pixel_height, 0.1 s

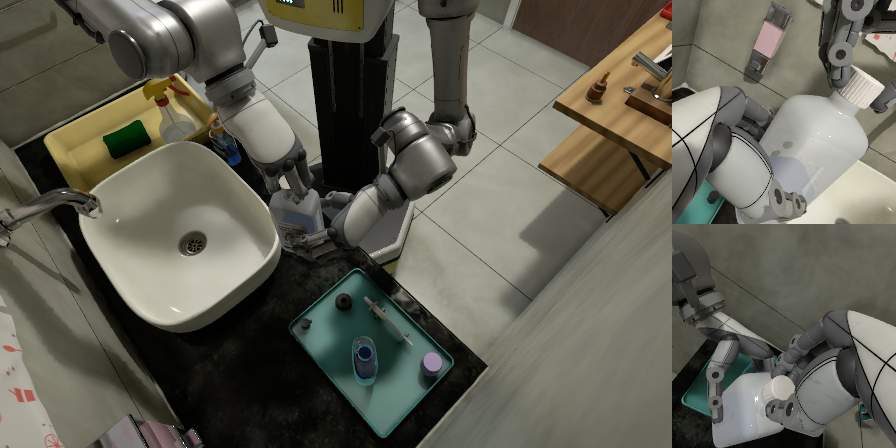R -93 481 369, 1 100 0, 62 -1 -79, 20, tips 16 32 134, 25 68 135, 8 69 135, -11 47 60. L -86 592 364, -85 47 24, 27 0 96, 51, tips 13 -15 134, 25 -82 136, 6 -83 136, -11 -83 131. Base. Camera 856, -4 85 52, 100 4 0

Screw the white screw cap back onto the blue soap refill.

R287184370500509501485t501535486i497482493m499484493r500499500 L300222265500500500485t504459489i499522495m500513497r500505499 B500500500
